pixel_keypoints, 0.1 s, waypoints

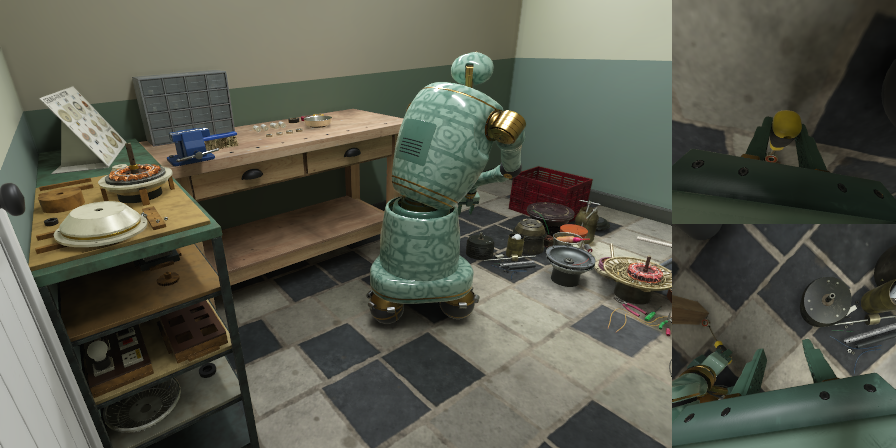R 705 -64 2255, 4 74 68, 100 -4 -1, 51. L 479 167 2339, -7 82 56, -83 26 -49, 32. Base. Camera 1237, -5 -91 -42

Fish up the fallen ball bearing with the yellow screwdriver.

R631456500 L587517500580543502585541498 B500500501
